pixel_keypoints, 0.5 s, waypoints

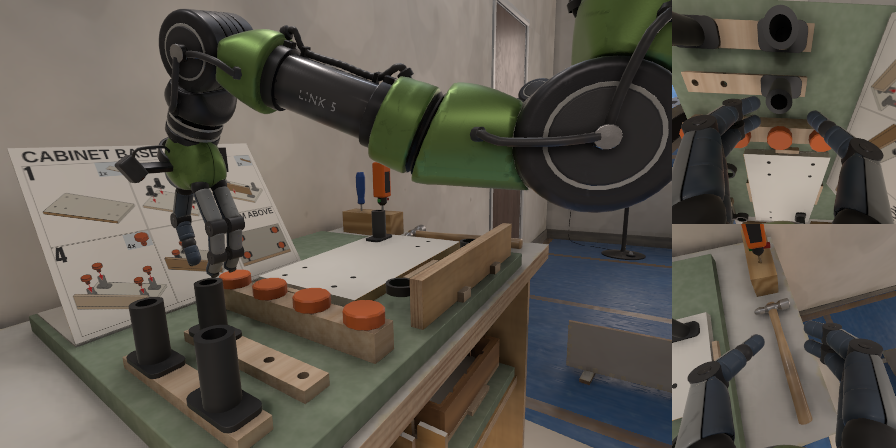R 330 -131 975, -35 61 71, 78 -22 58, 43, tips 0 -31 145, 12 30 146, -12 30 146. L -160 41 463, 7 98 17, -74 -6 68, 51, tips 0 35 146, 12 -34 147, -12 -34 147. Base. Camera 1077, -6 -98 -18

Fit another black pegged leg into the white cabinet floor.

R654371500616427498633421502t500500500i500501500m500501500 L352402489352546489384555483t500500500i500499500m500500500 B500500500
